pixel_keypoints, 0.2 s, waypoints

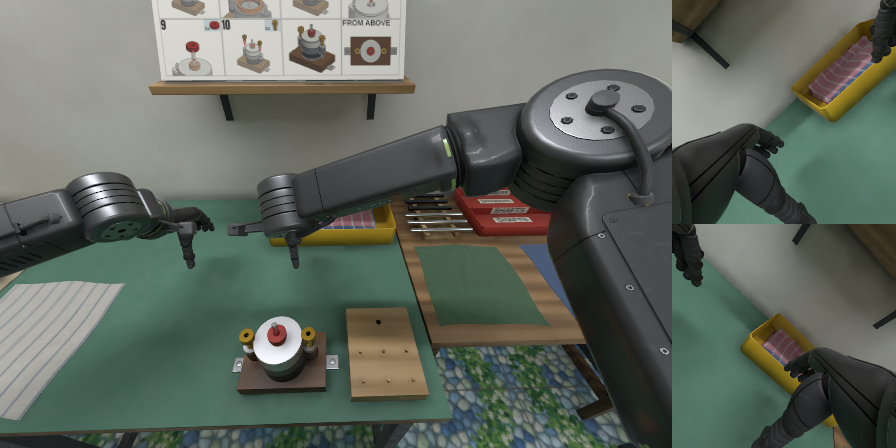R -77 41 511, 0 73 68, -2 -68 73, 81, tips 13 -9 104, 18 88 104, 3 88 105, -11 89 102, -23 85 87. L -275 41 511, 0 73 69, 2 69 -73, 81, tips 13 9 104, 18 -88 104, 3 -88 105, -11 -89 103, -24 -87 86. Base. Head 0 40. Camera 477, 0 -76 -65

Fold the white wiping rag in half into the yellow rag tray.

R454458500460558500464503500t500500500i500499500m500500500r500500500l499503498 L338458499355558500373503500t500500500i500501500m500500500r500500500l500500500 B497511500 E500500
